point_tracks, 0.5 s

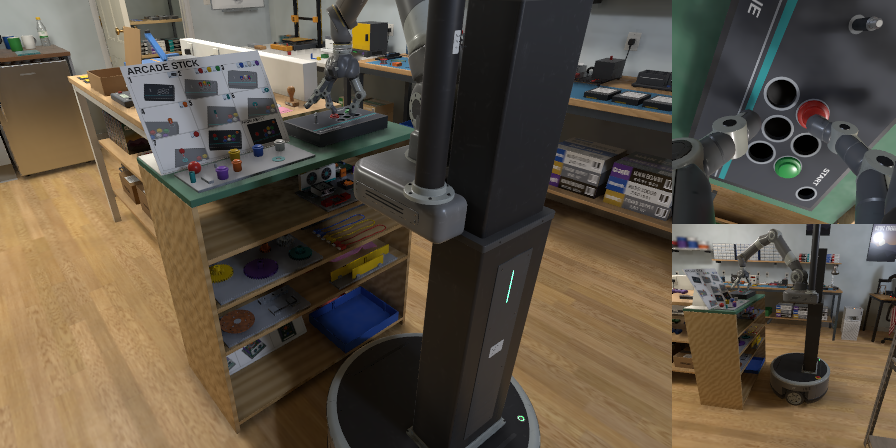R 23 -387 1458, 2 87 49, -91 -19 37, 42, tips 0 -34 176, 30 119 162, 0 32 178, -30 122 159. Base. Camera 1335, -2 -87 -49
0: (341.5, 70.1, 1.399)
1: (350.3, 108.3, 1.446)
2: (333.4, 106.6, 1.469)
3: (0.000, -0.034, 0.176)
4: (0.030, 0.119, 0.162)
5: (0.000, 0.032, 0.178)
6: (-0.030, 0.122, 0.159)
base: (0.000, 0.000, 0.000)

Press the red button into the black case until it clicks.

0: (341.5, 74.4, 1.406)
1: (350.7, 112.4, 1.452)
2: (333.3, 110.6, 1.476)
4: (0.030, 0.124, 0.156)
5: (0.000, 0.033, 0.179)
6: (-0.030, 0.125, 0.157)
